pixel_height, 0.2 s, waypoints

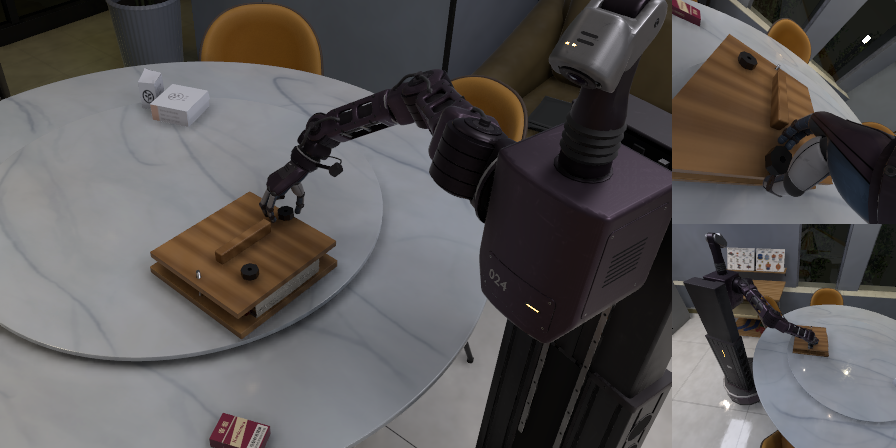R -93 932 1177, 0 100 -1, -92 0 -39, 44, tips 13 11 104, 20 67 105, 5 68 106, -8 34 55, -18 33 50. Base. Camera 1020, 1 63 77, 100 -2 0

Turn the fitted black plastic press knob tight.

R284212089500500500483t500512501i500488500m500488500r500500500l500500500 B500500500
